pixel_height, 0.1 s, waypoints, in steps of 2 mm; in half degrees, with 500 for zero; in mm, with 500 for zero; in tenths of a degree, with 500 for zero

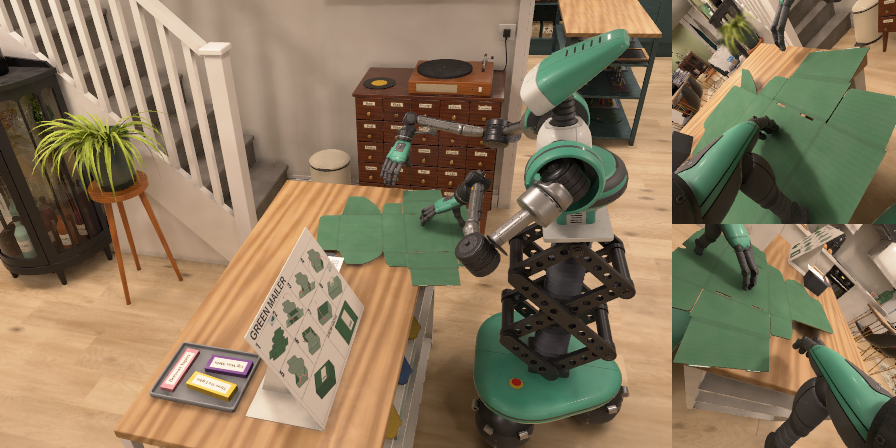R 186 1043 1894, 0 100 -1, -51 -1 -86, 96, tips 15 -37 106, 21 129 107, 4 130 108, -13 131 105, -31 125 83. L 307 1076 1600, 2 100 -1, 89 -2 -46, 96, tips 15 15 120, 21 -119 115, 4 -123 115, -13 -119 115, -28 -115 94. Base. Camera 1884, -4 55 84, 100 6 0

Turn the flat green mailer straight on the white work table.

R391185414500489500500t500500500i500500500m501501500r500500500l500500500 L445227399497499497500t501491503i500504502m500510505r500500500l500500500 B500500500
